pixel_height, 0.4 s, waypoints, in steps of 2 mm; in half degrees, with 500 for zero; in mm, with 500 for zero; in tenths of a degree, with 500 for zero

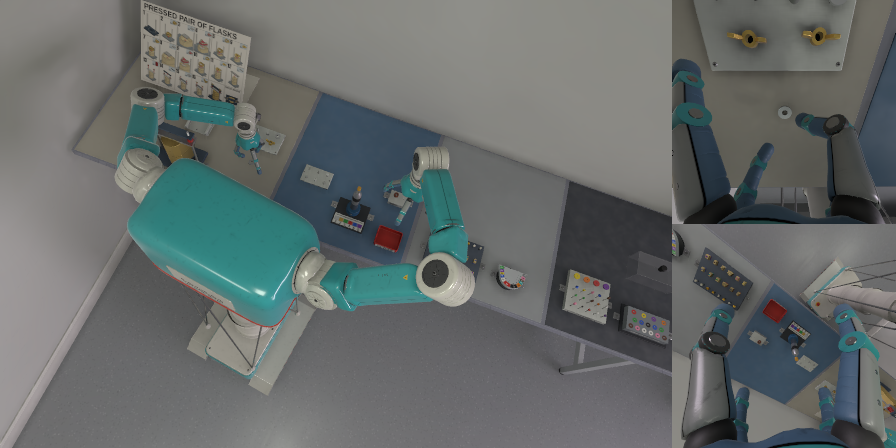R 308 1138 550, 0 100 0, -88 0 47, 126, tips 0 -73 123, 72 0 123, 0 72 123, -72 0 123. L -170 1500 894, 0 100 -1, 90 0 43, 38, tips 0 26 124, 96 0 109, 0 -26 123, -96 0 109. Base. Camera 2419, 9 92 38, 100 -10 0

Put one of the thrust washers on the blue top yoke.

Ri500500500r500500500 L249152459500500500588t500544501i478500514m500453499r522500514 B500500500
